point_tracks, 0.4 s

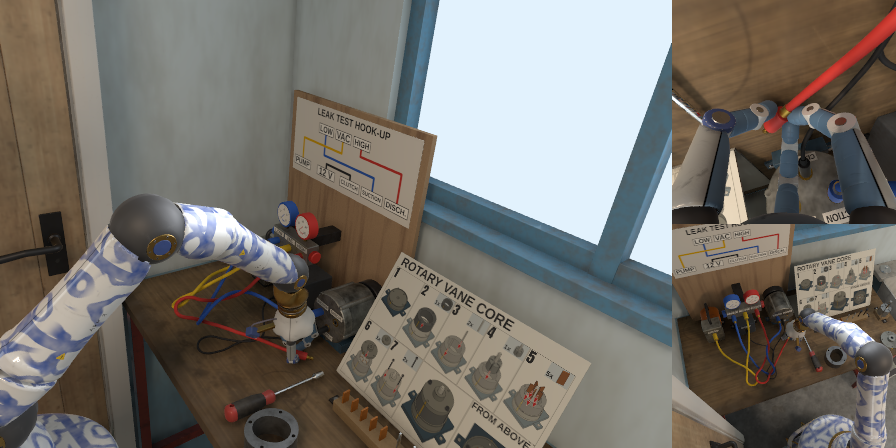R -89 286 1081, 0 77 64, 11 -64 76, 9, tips 0 -16 146, 7 8 144, -4 10 142. Base. Camera 1536, 10 -91 -41
0: (292.4, 315.9, 1.004)
1: (294.4, 355.6, 1.070)
2: (296.7, 344.7, 1.092)
3: (0.000, -0.016, 0.146)
4: (0.007, 0.008, 0.144)
5: (-0.004, 0.010, 0.142)
base: (0.000, 0.000, 0.000)

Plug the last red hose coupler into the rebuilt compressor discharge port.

0: (295.8, 305.6, 0.988)
1: (298.6, 347.8, 1.051)
2: (297.4, 337.0, 1.074)
3: (0.000, 0.009, 0.132)
4: (-0.014, -0.008, 0.127)
5: (0.012, -0.007, 0.127)
